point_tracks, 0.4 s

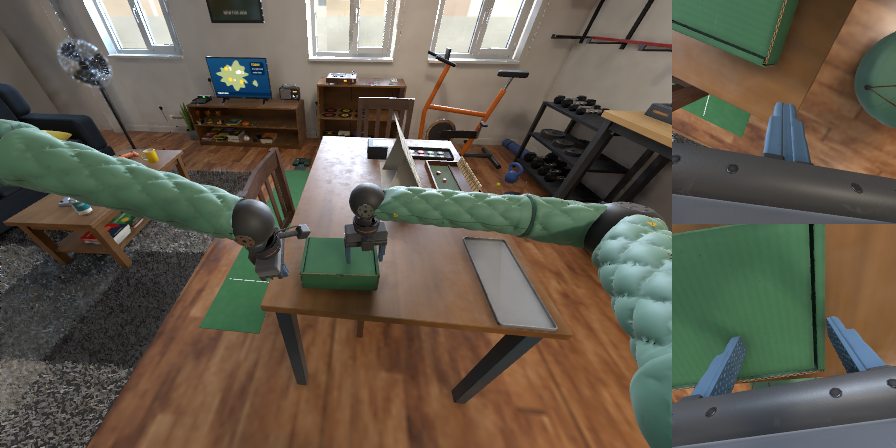R 85 101 735, 4 75 66, 100 -7 2, 84. L -133 122 628, 13 60 79, 9 79 -61, 0. Base. Head 0 40. Camera 642, 0 -76 -65
0: (365.0, 227.1, 0.656)
1: (346.0, 258.3, 0.734)
2: (380.9, 255.7, 0.736)
10: (266.2, 246.4, 0.533)
11: (282.4, 274.6, 0.622)
12: (282.7, 267.4, 0.634)
base: (0.000, 0.000, 0.000)
head: (-0.002, 0.700)

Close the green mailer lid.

0: (364.9, 228.6, 0.655)
1: (346.2, 259.9, 0.733)
2: (381.2, 256.9, 0.734)
10: (266.4, 246.4, 0.533)
11: (282.6, 274.6, 0.622)
12: (282.8, 267.4, 0.634)
